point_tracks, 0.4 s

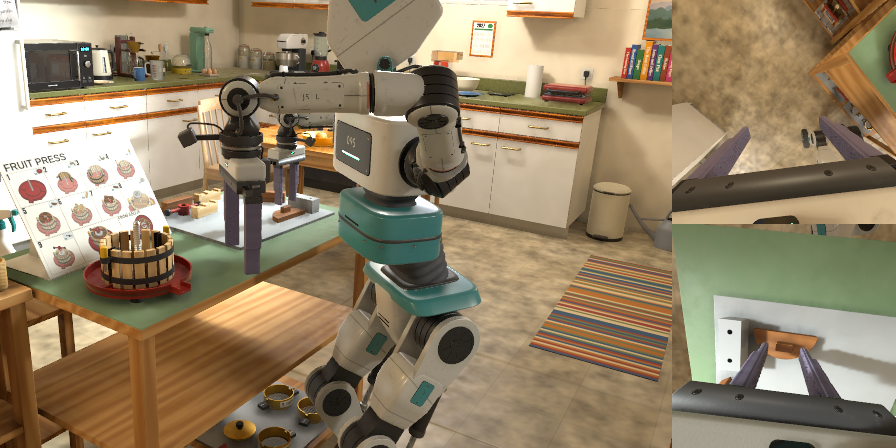R -159 -80 2067, -4 95 31, -59 22 -78, 58. L -159 47 1099, -4 95 30, -37 -30 88, 128. Base. Camera 630, 4 -95 -30
0: (285.5, 160.7, 2.030)
1: (292.5, 195.5, 2.097)
2: (276.6, 200.2, 2.037)
10: (240.4, 181.6, 1.063)
11: (230.6, 236.8, 1.164)
12: (251.8, 266.4, 1.034)
base: (0.000, 0.000, 0.000)

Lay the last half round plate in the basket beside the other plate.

0: (285.0, 162.6, 2.032)
1: (292.4, 197.2, 2.099)
2: (276.6, 202.2, 2.038)
10: (240.4, 181.6, 1.063)
11: (230.6, 236.9, 1.164)
12: (251.8, 266.5, 1.034)
